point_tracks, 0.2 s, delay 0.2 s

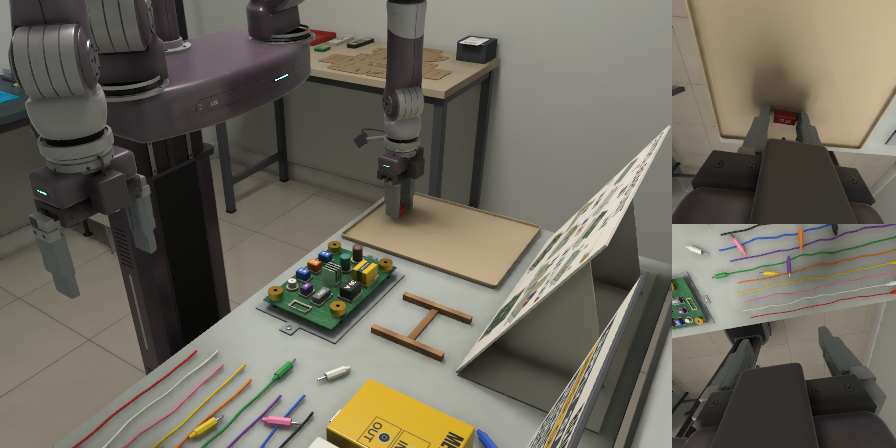R -256 42 669, 2 86 50, -57 43 -71, 94. L 131 -37 1231, 2 87 49, -63 39 -66, 40. Base. Camera 606, -2 -87 -50
0: (81.2, 162.0, 0.608)
1: (146.7, 237.6, 0.709)
2: (61.3, 285.4, 0.628)
10: (400.3, 151.2, 1.171)
11: (390.1, 210.7, 1.211)
12: (406.4, 199.9, 1.251)
base: (0.000, 0.000, 0.000)

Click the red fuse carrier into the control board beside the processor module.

0: (81.5, 162.1, 0.608)
1: (146.9, 237.6, 0.709)
2: (61.6, 285.5, 0.628)
10: (400.5, 151.1, 1.171)
11: (395.8, 206.9, 1.224)
12: (401.2, 203.2, 1.237)
